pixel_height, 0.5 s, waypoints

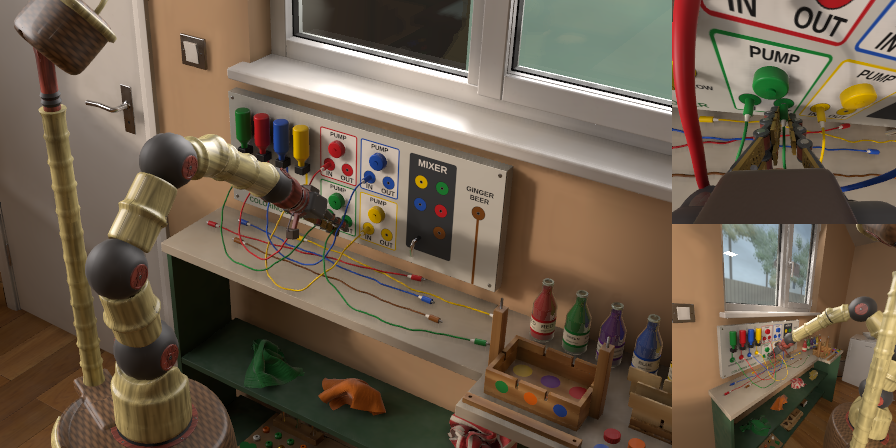R 10 1234 2129, 54 68 50, 81 -25 -53, 12. Base. Camera 1346, 0 50 87, 100 0 0

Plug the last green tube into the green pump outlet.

R341222113497499491494 B500500500
